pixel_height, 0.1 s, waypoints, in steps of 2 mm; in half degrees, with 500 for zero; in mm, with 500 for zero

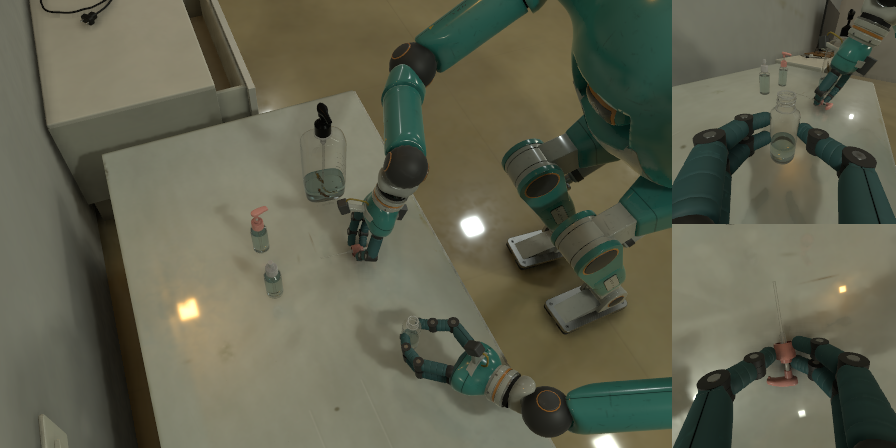R 44 1007 666, -30 95 -5, -15 1 99, 14, tips 0 -16 145, 12 16 146, -12 14 146. L 133 954 457, -75 21 63, 64 -3 77, 25, tips 0 21 145, 12 -20 146, -12 -21 146. Camera 1455, 0 81 58, 100 0 0

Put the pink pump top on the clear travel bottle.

R359232249500502500486t500509497i500492497m500494498 L415333251500500500486t500487496i500511497m500511497
